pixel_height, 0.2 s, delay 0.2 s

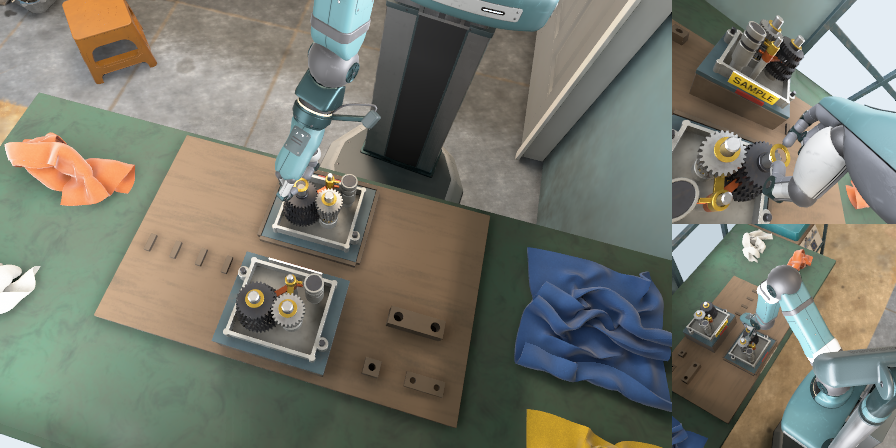R -46 707 387, 0 100 0, -61 0 -80, 13, tips 17 27 107, 17 65 109, 7 45 62. Base. Camera 858, 3 92 40, 100 -3 0

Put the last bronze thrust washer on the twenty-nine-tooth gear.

R299187140500500500487t499504498i501493497m500500500 B500500500
